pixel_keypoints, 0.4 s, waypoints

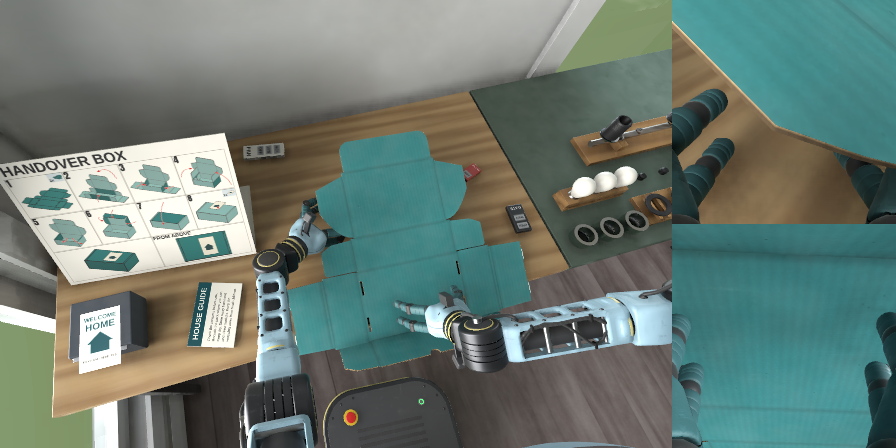R 202 177 797, -14 -6 99, -97 23 -12, 112, tips 19 -66 131, 19 66 131, -19 65 131, -19 -65 131. L -7 -25 879, 57 -54 62, 80 55 -24, 70, tips 19 43 131, 19 -43 131, -19 -43 131, -19 43 131. Base. Camera 1607, 2 -42 -91

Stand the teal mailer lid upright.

R612653550612592531559615531t500501500i500499501m500501500r500500500 L464526500509498501483469499t500500499i500500500m500500500r500500499 B500500500
